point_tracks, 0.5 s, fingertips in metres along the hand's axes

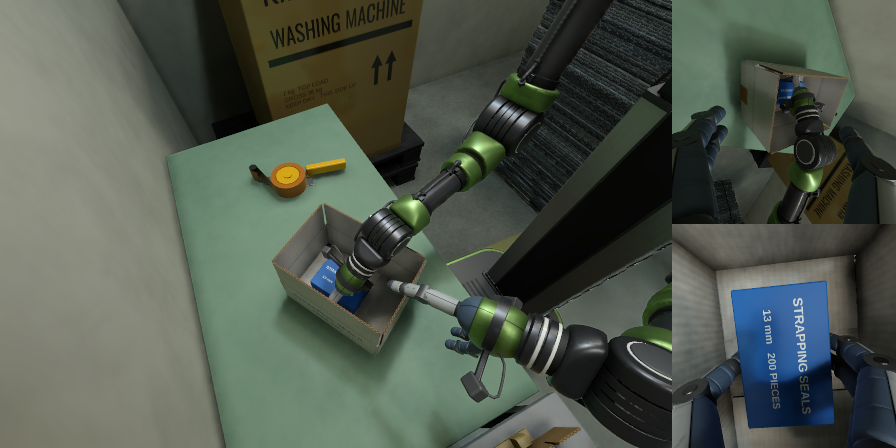R 12 154 753, -20 39 90, 57 -70 43, 74, tips 0 -44 145, 12 46 147, -12 47 147. L 143 139 471, -43 12 89, -72 -64 -26, 126, tips 0 72 146, 12 -71 147, -12 -71 147. Base. Camera 1553, -5 -55 -84
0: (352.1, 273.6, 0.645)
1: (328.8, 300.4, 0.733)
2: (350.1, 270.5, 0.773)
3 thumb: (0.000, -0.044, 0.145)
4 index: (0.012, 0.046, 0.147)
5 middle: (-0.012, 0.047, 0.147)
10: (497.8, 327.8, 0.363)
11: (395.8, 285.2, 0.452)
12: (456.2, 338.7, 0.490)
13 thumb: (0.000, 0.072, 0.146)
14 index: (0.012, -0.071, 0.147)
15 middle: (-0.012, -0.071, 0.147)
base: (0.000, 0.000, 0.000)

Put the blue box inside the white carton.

0: (352.2, 274.0, 0.646)
1: (327.1, 303.2, 0.731)
2: (351.8, 268.6, 0.778)
3 thumb: (0.000, -0.055, 0.145)
4 index: (0.012, 0.056, 0.147)
5 middle: (-0.012, 0.056, 0.147)
10: (498.2, 328.2, 0.363)
11: (396.2, 285.6, 0.452)
12: (456.4, 339.0, 0.490)
14 index: (0.012, -0.071, 0.146)
15 middle: (-0.012, -0.070, 0.146)
